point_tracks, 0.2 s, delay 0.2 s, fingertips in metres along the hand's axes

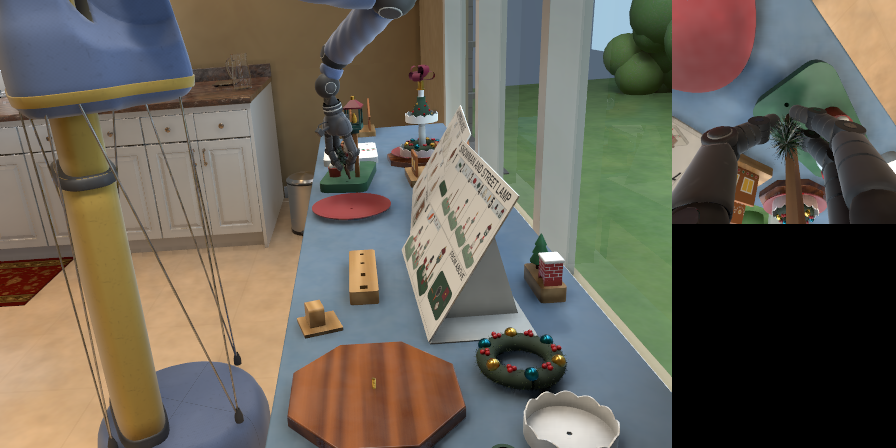R 33 -197 1905, 23 86 47, -63 -24 74, 9, tips 0 -16 176, 15 16 178, -15 15 178. Base. Camera 570, -8 -93 -35
0: (336.8, 128.4, 1.849)
1: (347.9, 163.3, 1.895)
2: (342.1, 161.9, 1.916)
3 thumb: (0.000, -0.016, 0.176)
4 index: (0.015, 0.016, 0.178)
5 middle: (-0.015, 0.015, 0.178)
base: (0.000, 0.000, 0.000)

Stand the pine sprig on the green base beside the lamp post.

0: (336.8, 129.6, 1.850)
1: (347.0, 164.3, 1.899)
2: (343.1, 163.3, 1.914)
3 thumb: (0.000, -0.010, 0.176)
4 index: (0.015, 0.009, 0.178)
5 middle: (-0.015, 0.007, 0.178)
